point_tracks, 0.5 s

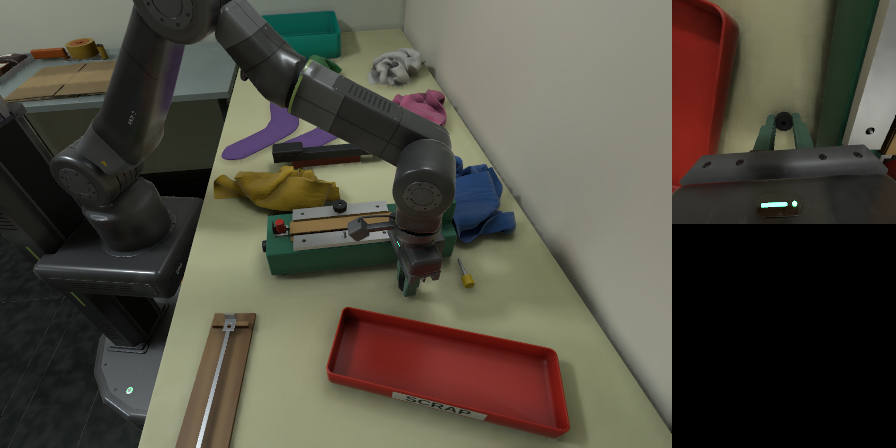R 122 101 619, 4 71 71, -19 -69 70, 23. Base. Camera 529, -4 -71 -71
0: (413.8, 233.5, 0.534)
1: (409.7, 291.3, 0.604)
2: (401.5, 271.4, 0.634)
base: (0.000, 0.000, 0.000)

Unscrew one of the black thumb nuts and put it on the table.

0: (414.3, 232.2, 0.532)
1: (411.6, 294.0, 0.597)
2: (400.4, 267.1, 0.637)
